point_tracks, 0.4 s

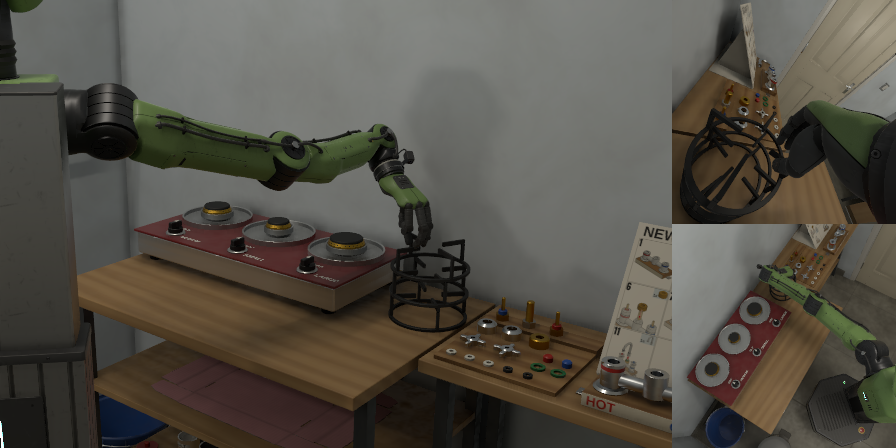R 163 32 1837, 5 98 18, 51 13 -85, 22, tips 15 28 125, 24 65 125, 6 65 125, -10 40 66. Base. Camera 1559, 2 -95 -30
0: (411.3, 181.4, 1.815)
1: (407.4, 237.2, 1.855)
2: (419.2, 240.1, 1.819)
3: (0.015, 0.028, 0.125)
4: (0.024, 0.065, 0.125)
5: (0.006, 0.065, 0.125)
6: (-0.010, 0.040, 0.066)
base: (0.000, 0.000, 0.000)

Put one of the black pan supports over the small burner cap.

0: (411.2, 187.5, 1.819)
1: (409.3, 243.4, 1.853)
2: (417.1, 245.5, 1.829)
3: (0.015, 0.037, 0.125)
4: (0.024, 0.059, 0.125)
5: (0.006, 0.057, 0.125)
6: (-0.010, 0.041, 0.066)
